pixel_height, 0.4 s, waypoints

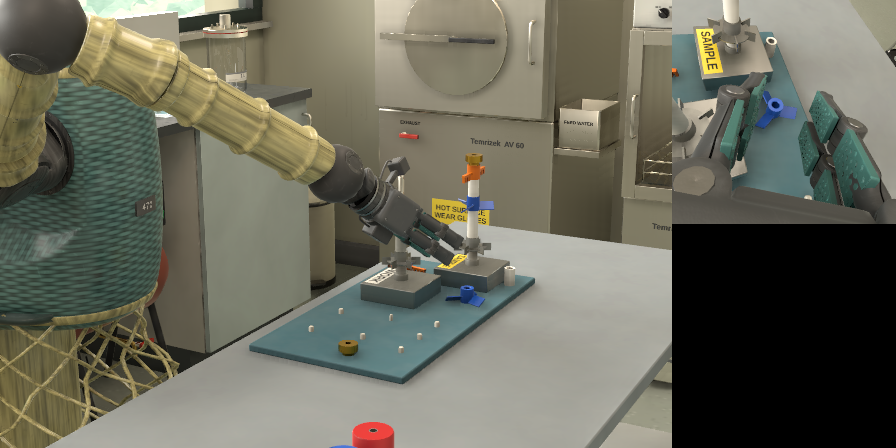R 154 504 1704, 70 59 41, 50 0 -86, 42. Camera 627, 0 27 96, 100 1 0

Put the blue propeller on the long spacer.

R457248106499487500500
